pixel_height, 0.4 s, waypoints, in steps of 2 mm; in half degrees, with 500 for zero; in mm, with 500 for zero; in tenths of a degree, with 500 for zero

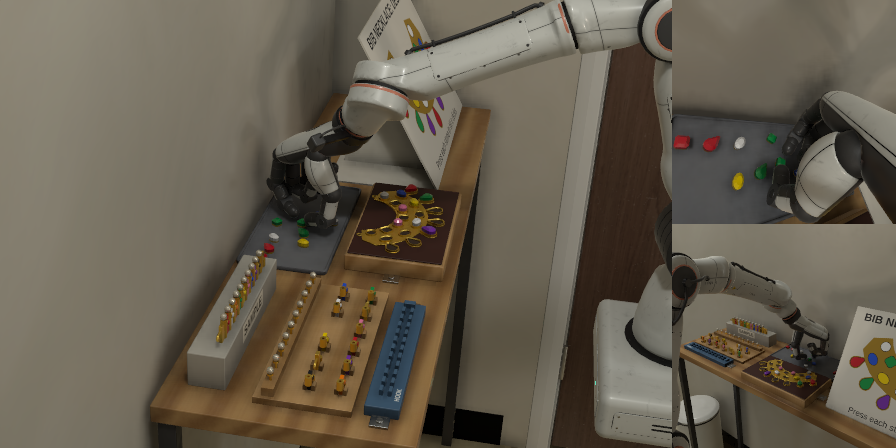R -22 824 1596, 1 100 0, -70 0 72, 6, tips 25 47 155, 25 87 157, 9 62 105, -14 57 94, -30 55 85. Base. Camera 1685, 2 46 89, 100 -4 0

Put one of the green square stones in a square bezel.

R303221430500500500499t500502500i500497500m500500500r500500500l500500500 B500500500
